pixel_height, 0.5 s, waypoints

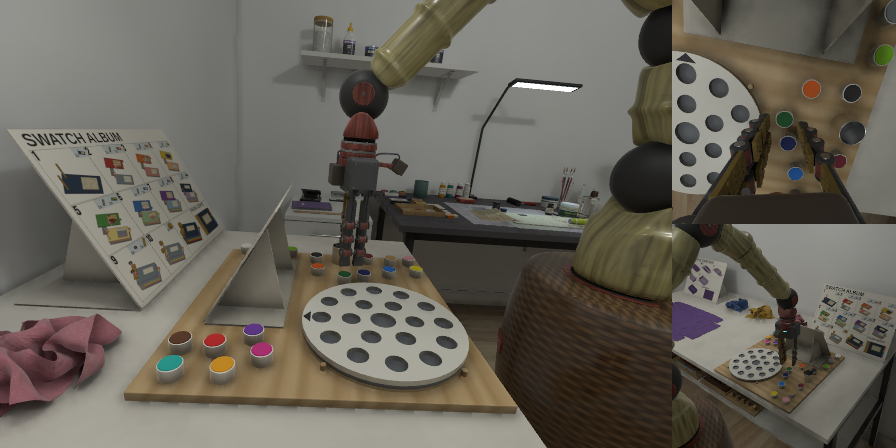R 41 219 572, 0 100 0, -25 0 97, 36. Base. Camera 299, 2 28 96, 100 -8 0

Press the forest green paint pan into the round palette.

R345265047 B500500500
